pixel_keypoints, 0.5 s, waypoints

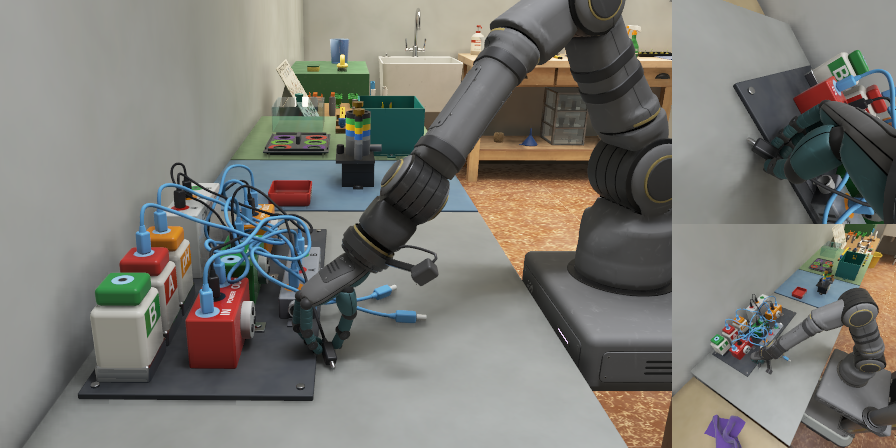R -14 144 774, -2 90 43, -97 8 -21, 11, tips 12 24 105, 18 49 105, 4 46 105. Base. Camera 415, 0 -94 -33

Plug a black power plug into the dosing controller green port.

R493540501499667500483670502t502517494i499490496m500497498
